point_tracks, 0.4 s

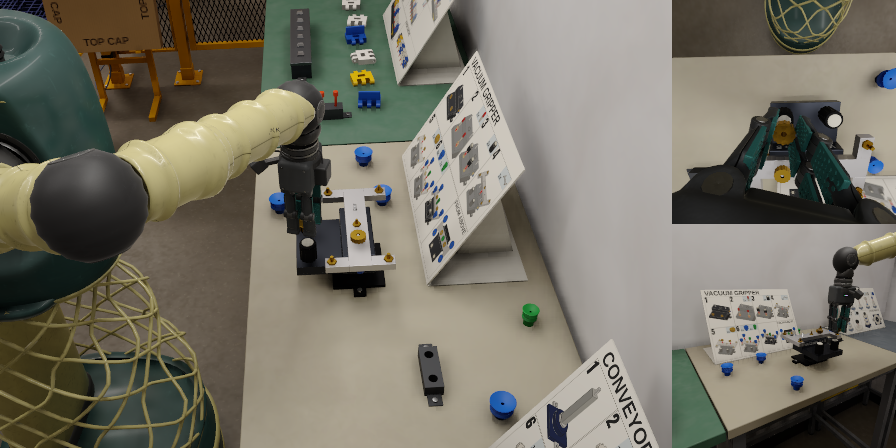R -56 -7 1330, 2 76 65, 26 -63 73, 25. Camera 1017, -3 -76 -65
0: (299.7, 163.8, 1.252)
1: (299.6, 226.8, 1.313)
2: (307.1, 211.0, 1.346)

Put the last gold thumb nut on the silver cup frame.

0: (327.7, 139.2, 1.278)
1: (332.8, 197.4, 1.349)
2: (327.6, 191.4, 1.363)
